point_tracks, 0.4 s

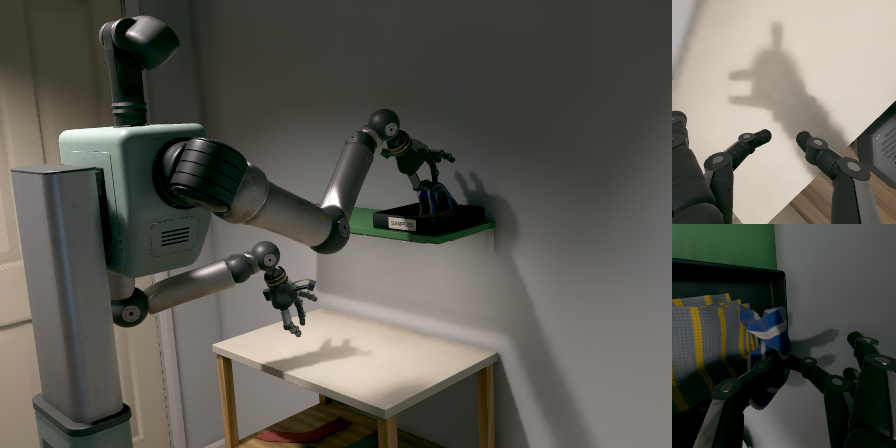R 250 -108 1809, 58 55 60, 44 -83 34, 0, tips 0 -9 144, 23 78 145, 0 8 145, -23 78 145. L -100 276 1898, 35 83 43, -21 51 -83, 28, tips 0 23 145, 23 -102 129, 0 -22 146, -23 -103 129. Base. Camera 701, -6 -98 -18
0: (407.4, 152.8, 1.738)
1: (429.8, 184.4, 1.806)
2: (432.8, 178.2, 1.813)
3: (0.000, -0.009, 0.144)
4: (0.023, 0.078, 0.145)
5: (0.000, 0.008, 0.145)
6: (-0.023, 0.078, 0.145)
10: (281.3, 289.6, 1.847)
11: (296.0, 330.3, 1.879)
12: (300.5, 319.1, 1.918)
13: (0.000, 0.023, 0.145)
14: (0.023, -0.102, 0.129)
15: (0.000, -0.022, 0.146)
16: (-0.023, -0.103, 0.129)
base: (0.000, 0.000, 0.000)

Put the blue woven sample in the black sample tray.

0: (404.6, 152.2, 1.728)
1: (424.8, 187.5, 1.791)
2: (428.3, 181.7, 1.799)
3: (0.000, 0.009, 0.134)
5: (0.000, -0.019, 0.128)
10: (281.3, 289.7, 1.847)
11: (296.0, 330.3, 1.879)
12: (300.5, 319.1, 1.918)
13: (0.000, 0.024, 0.144)
15: (0.000, -0.023, 0.146)
16: (-0.023, -0.102, 0.129)
